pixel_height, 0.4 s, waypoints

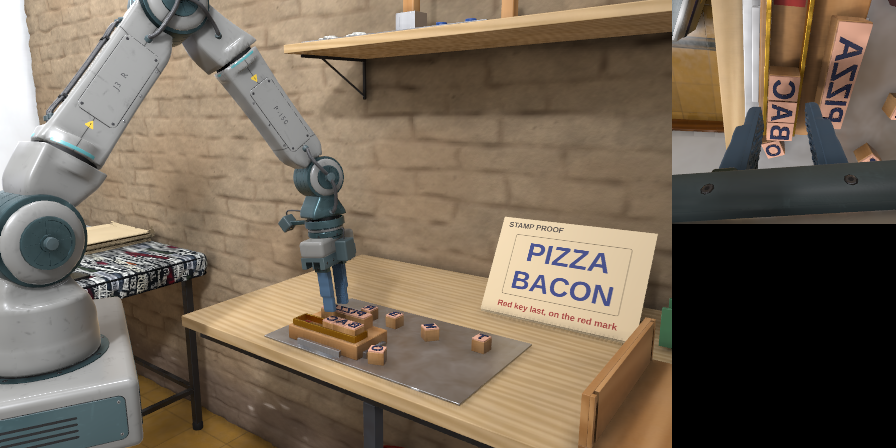R -8 340 966, 11 99 -4, 50 -2 86, 34. Base. Camera 433, 0 20 98, 100 2 0

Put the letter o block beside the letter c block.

R346299101480435479500 B500500500
